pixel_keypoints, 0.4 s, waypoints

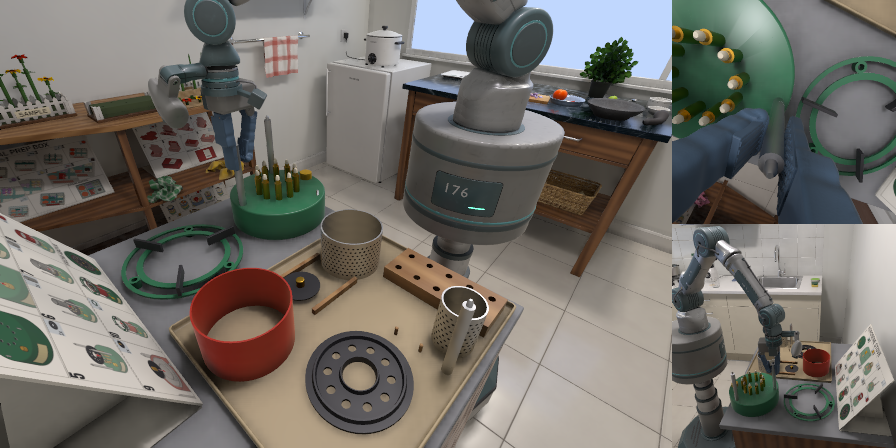R -203 -123 675, -2 83 56, -60 44 -67, 15. Base. Camera 454, 2 -83 -56

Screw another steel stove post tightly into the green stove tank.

R388313511405405494391405528 B500500500
